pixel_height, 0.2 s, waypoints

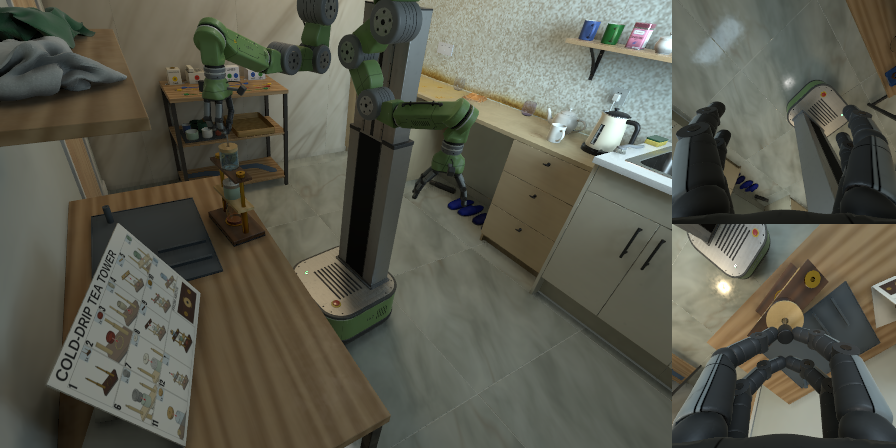R -328 422 1097, -1 100 0, -18 -1 -98, 12, tips 19 -12 147, 18 16 147, -18 7 144, -18 -4 144. L 358 554 983, 0 100 0, -98 0 19, 126, tips 18 74 147, 18 -74 147, -18 -74 147, -18 74 147. Base. Camera 791, 4 57 82, 100 -7 0

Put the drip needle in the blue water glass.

R220128364500500500488t500513494i500482492m500491496r500509496 L438195237500500500500
